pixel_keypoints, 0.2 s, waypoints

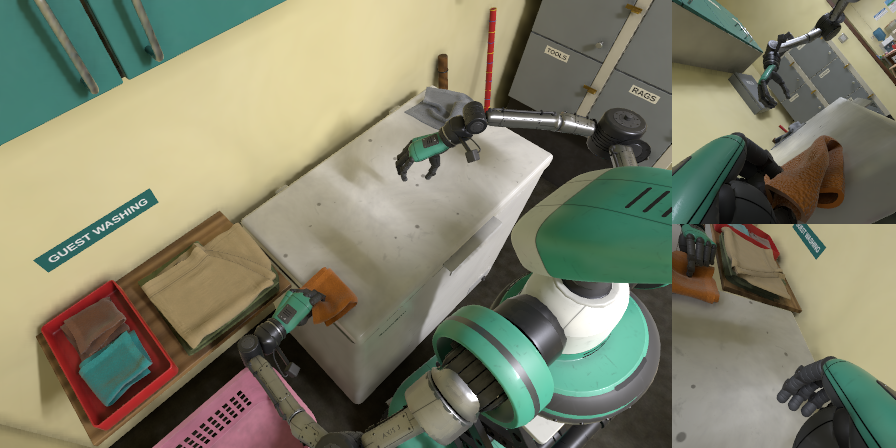R 221 -132 1175, -4 56 83, -100 1 -6, 49, tips 15 15 124, 21 79 125, 4 79 125, -13 80 121, -28 81 109. L -45 208 1125, 47 -2 88, -45 86 26, 0, tips 17 -42 120, 17 -62 123, 6 -44 71, -10 -40 62, -21 -39 56. Base. Camera 1906, -4 -56 -83

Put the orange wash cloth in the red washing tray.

R588380500592427500564427500t500501500i500500500m500500500r500500500l500500500 L457628501480620501484611501t503473486i505533483m500500497r500500499l500499499 B500500500
